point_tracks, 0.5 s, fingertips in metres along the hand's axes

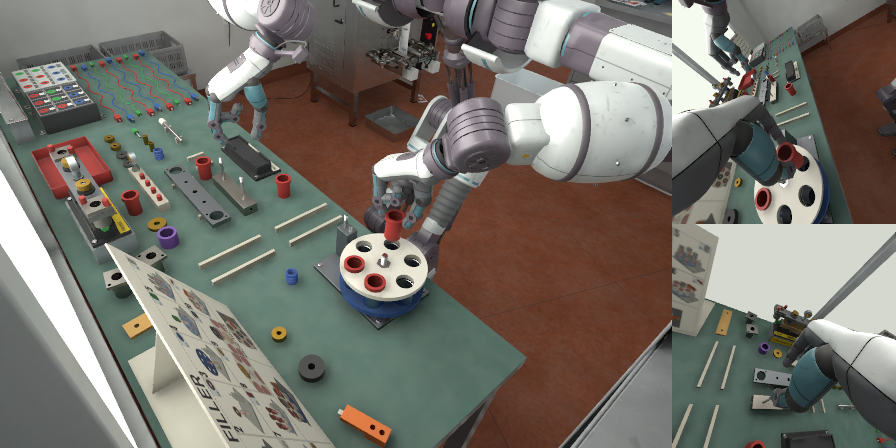R -201 -187 926, -3 75 67, -95 19 -26, 27, tips 21 25 153, 22 92 155, 9 54 93. L 113 -18 850, -4 75 66, 82 41 -41, 19, tips 21 -31 153, 23 -84 155, 9 -55 78. Base. Camera 710, 3 -74 -67
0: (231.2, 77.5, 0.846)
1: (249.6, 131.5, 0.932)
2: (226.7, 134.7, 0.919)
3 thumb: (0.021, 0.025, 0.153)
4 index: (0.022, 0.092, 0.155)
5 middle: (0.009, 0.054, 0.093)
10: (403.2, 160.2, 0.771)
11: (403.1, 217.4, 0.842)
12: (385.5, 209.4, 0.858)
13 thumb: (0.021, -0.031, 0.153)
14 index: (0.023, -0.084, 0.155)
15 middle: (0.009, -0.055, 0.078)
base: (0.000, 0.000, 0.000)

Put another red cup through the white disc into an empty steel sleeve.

0: (230.7, 77.6, 0.846)
1: (249.3, 131.6, 0.932)
2: (226.3, 134.8, 0.920)
3 thumb: (0.022, 0.025, 0.153)
10: (403.6, 164.2, 0.778)
11: (400.5, 218.8, 0.852)
12: (389.9, 213.8, 0.862)
13 thumb: (0.023, -0.046, 0.149)
14 index: (0.025, -0.069, 0.151)
